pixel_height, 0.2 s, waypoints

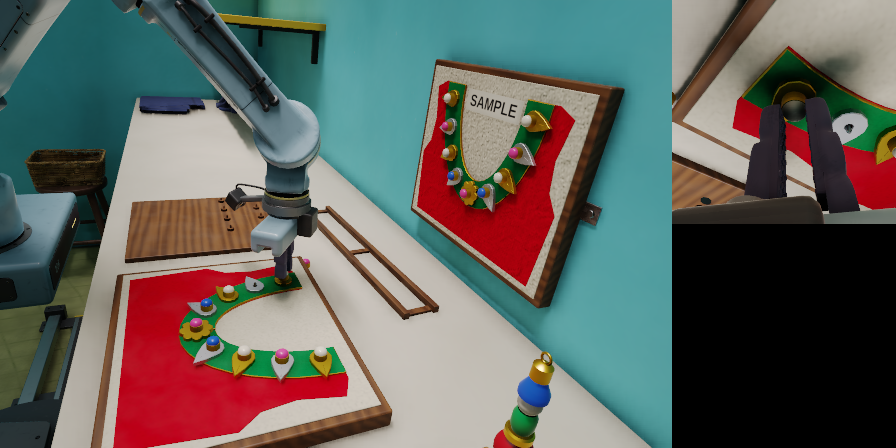R -49 329 570, 1 100 0, -26 1 -97, 13. Base. Camera 385, 3 41 91, 100 -8 0

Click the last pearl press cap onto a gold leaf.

R284268048500500500487 B500500500
